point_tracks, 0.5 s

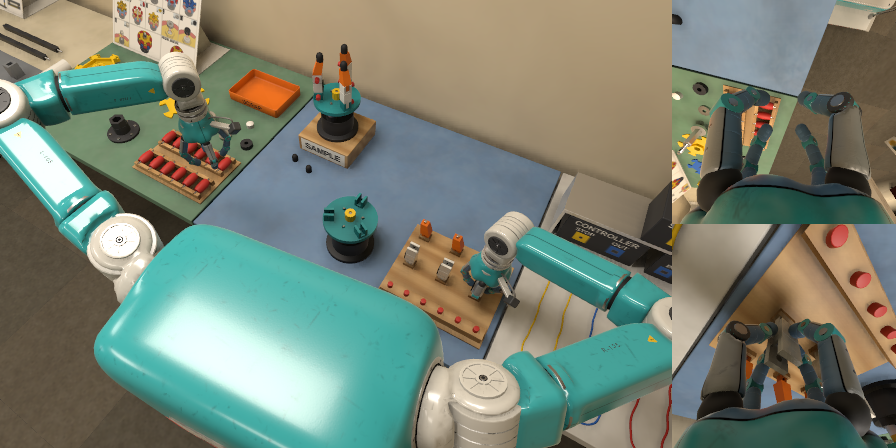R 325 141 969, 1 56 83, -85 -43 31, 22, tips 0 -18 122, 16 0 122, 0 17 122, -15 0 121. L -288 -155 976, 2 57 82, 48 72 -50, 44, tips 0 29 123, 29 0 123, 0 -29 123, -29 0 123. Base. Camera 932, -2 -57 -82
0: (493.8, 259.1, 0.869)
1: (487.1, 289.5, 0.962)
2: (469.6, 280.8, 0.975)
3: (0.000, -0.018, 0.122)
4: (0.016, 0.000, 0.122)
5: (0.000, 0.017, 0.122)
6: (-0.015, 0.000, 0.121)
10: (193.4, 114.6, 0.877)
11: (213.6, 164.5, 0.959)
12: (204.3, 146.5, 0.992)
13: (0.000, 0.029, 0.123)
14: (0.029, 0.000, 0.123)
15: (0.000, -0.029, 0.123)
16: (-0.029, 0.000, 0.123)
base: (0.000, 0.000, 0.000)

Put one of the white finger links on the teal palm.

0: (496.1, 255.1, 0.857)
1: (485.7, 284.7, 0.952)
2: (474.7, 279.2, 0.960)
3: (0.000, -0.005, 0.115)
4: (-0.003, 0.000, 0.110)
5: (0.000, -0.004, 0.110)
6: (0.002, 0.000, 0.111)
10: (193.4, 114.6, 0.877)
11: (213.7, 164.5, 0.959)
12: (204.3, 146.5, 0.992)
